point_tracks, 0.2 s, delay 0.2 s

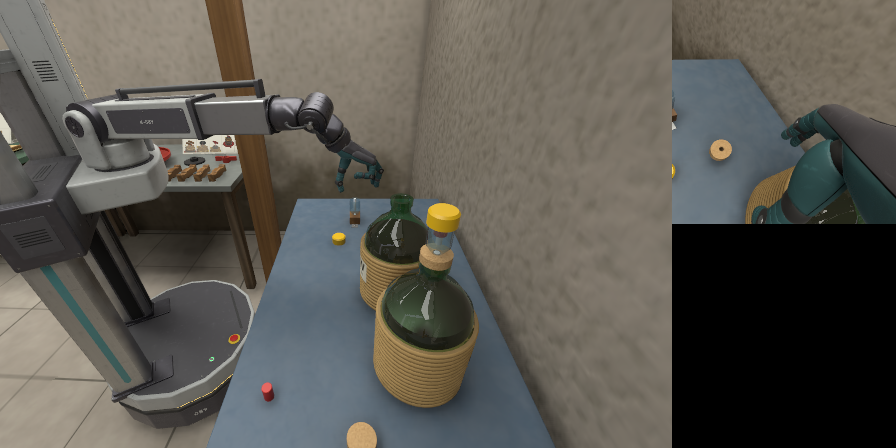R 61 -107 816, 3 84 54, 94 -20 26, 83, tips 15 -2 122, 23 96 121, 6 97 123, -9 32 78, -18 32 71. Base. Camera 623, -3 -84 -54
0: (358.2, 139.9, 0.751)
1: (339.8, 186.8, 0.802)
2: (374.8, 180.5, 0.829)
3: (0.015, -0.002, 0.122)
4: (0.023, 0.096, 0.121)
5: (0.006, 0.097, 0.123)
6: (-0.009, 0.032, 0.078)
7: (-0.018, 0.032, 0.071)
base: (0.000, 0.000, 0.000)

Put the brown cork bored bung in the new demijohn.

0: (368.5, 166.4, 0.833)
1: (352.7, 206.0, 0.891)
2: (381.8, 202.8, 0.902)
3: (0.015, 0.005, 0.122)
4: (0.023, 0.090, 0.123)
5: (0.007, 0.089, 0.123)
7: (-0.017, 0.032, 0.071)
